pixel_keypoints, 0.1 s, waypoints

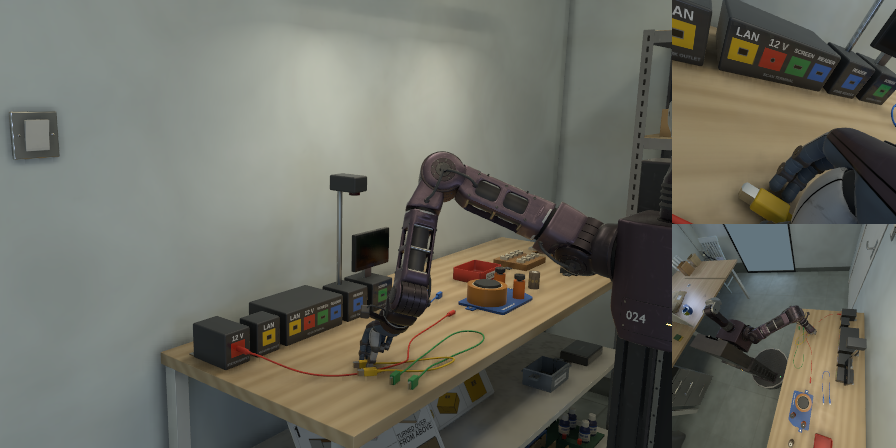R 67 291 1408, -26 95 15, -18 -20 96, 23, tips 13 21 105, 20 57 105, 5 57 105, -8 34 55, -18 33 50. Base. Camera 574, 1 -98 -20

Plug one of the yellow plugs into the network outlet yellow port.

R545625500532708502528698498t500505500i500495500m500495500r500500500l500500500 B499500500
